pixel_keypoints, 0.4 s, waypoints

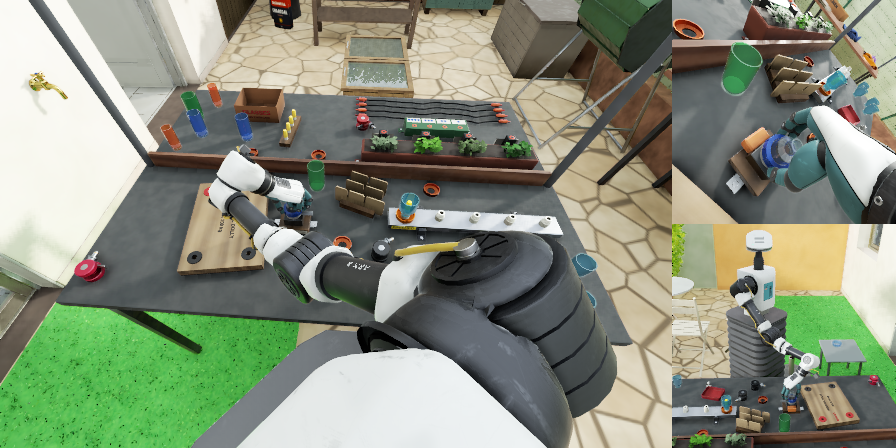R -128 -48 834, 0 59 81, 95 -26 19, 45, tips 16 17 124, 25 76 125, 6 77 125, -10 40 62, -21 39 56. Base. Head -43 54. Camera 1530, 0 -58 -81

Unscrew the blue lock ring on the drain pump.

R450431500448478501463470500t503544484i497477494m500477493r500501495l500501497 B500500500
